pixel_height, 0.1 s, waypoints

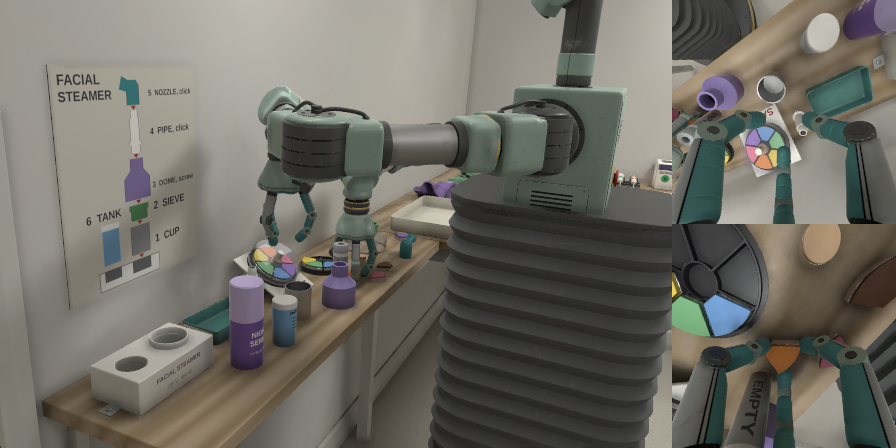R 60 484 1273, 0 100 0, 88 0 -48, 39, tips 0 -26 147, 24 15 146, -24 15 146. L -91 333 1070, 0 100 0, -44 0 -90, 48, tips 0 32 146, 28 -16 146, -27 -16 146. Base. Camera 502, 1 28 96, 100 -4 0

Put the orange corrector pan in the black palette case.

R352272018500500500486t500504499i497497499m504497498 L282233170500500500499t500499500i501501501m501501500 B499501500
